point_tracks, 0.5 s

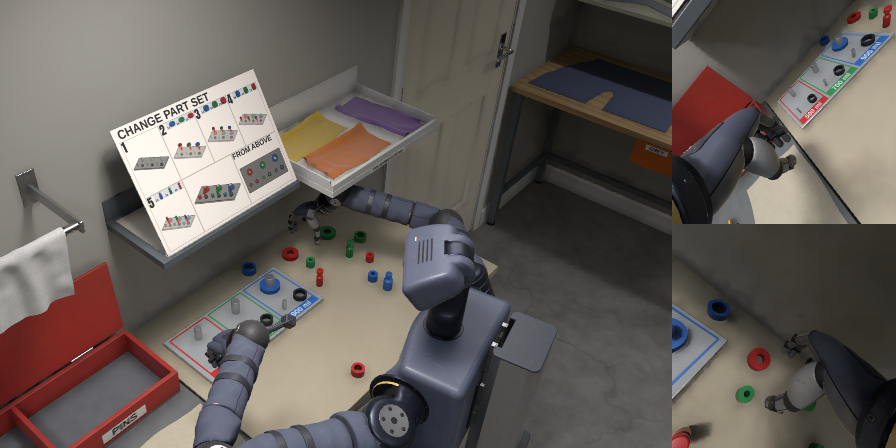R -92 33 2131, -4 79 62, -79 -40 46, 74, tips 15 3 125, 24 91 125, 6 92 126, -10 40 66, -21 39 59. L -225 319 1593, -4 79 62, 58 52 -63, 21, tips 16 -29 124, 21 -65 125, 4 -64 125, -13 -65 122, -27 -67 109. Base. Camera 1431, 4 -79 -62
0: (305.0, 201.8, 2.057)
1: (316.5, 240.3, 2.109)
2: (292.6, 227.5, 2.153)
3: (0.015, 0.003, 0.125)
4: (0.024, 0.091, 0.125)
5: (0.006, 0.092, 0.126)
6: (-0.010, 0.040, 0.066)
7: (-0.021, 0.039, 0.059)
10: (232.6, 327.9, 1.519)
11: (239.6, 370.8, 1.580)
12: (230.8, 359.1, 1.606)
13: (0.016, -0.029, 0.124)
14: (0.021, -0.065, 0.125)
15: (0.004, -0.064, 0.125)
16: (-0.013, -0.065, 0.122)
17: (-0.027, -0.067, 0.109)
base: (0.000, 0.000, 0.000)

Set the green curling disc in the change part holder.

0: (323.9, 186.6, 2.132)
1: (334.3, 224.4, 2.183)
2: (311.5, 212.1, 2.228)
4: (0.024, 0.092, 0.125)
6: (-0.010, 0.040, 0.065)
7: (-0.022, 0.039, 0.059)
10: (232.6, 327.9, 1.519)
11: (239.6, 370.8, 1.580)
12: (230.7, 359.1, 1.605)
13: (0.015, -0.029, 0.124)
15: (0.004, -0.065, 0.125)
17: (-0.028, -0.068, 0.109)
